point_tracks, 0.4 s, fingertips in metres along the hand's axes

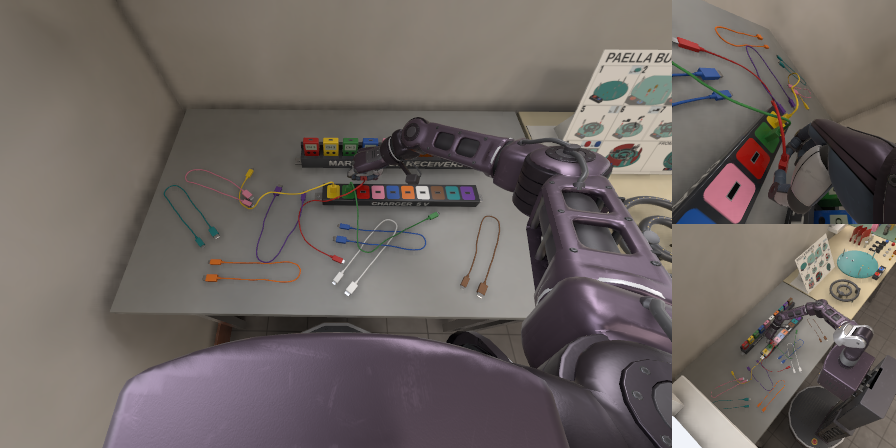R 71 -120 716, -5 30 95, -100 -3 -4, 6, tips 14 25 90, 16 50 92, 6 38 55, -8 36 49, -18 35 44. Base. Head 0 63. Camera 1431, 0 -45 -89
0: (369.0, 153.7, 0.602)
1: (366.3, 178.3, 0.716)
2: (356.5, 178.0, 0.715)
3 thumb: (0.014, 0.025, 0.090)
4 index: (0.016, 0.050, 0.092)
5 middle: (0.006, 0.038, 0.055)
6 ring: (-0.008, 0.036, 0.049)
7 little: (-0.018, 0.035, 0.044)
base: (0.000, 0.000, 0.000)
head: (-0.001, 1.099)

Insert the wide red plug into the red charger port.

0: (369.6, 157.0, 0.592)
1: (366.3, 197.4, 0.681)
2: (358.5, 197.0, 0.680)
3 thumb: (0.016, 0.034, 0.087)
4 index: (0.017, 0.042, 0.087)
5 middle: (0.006, 0.038, 0.054)
6 ring: (-0.008, 0.036, 0.048)
head: (0.002, 1.098)
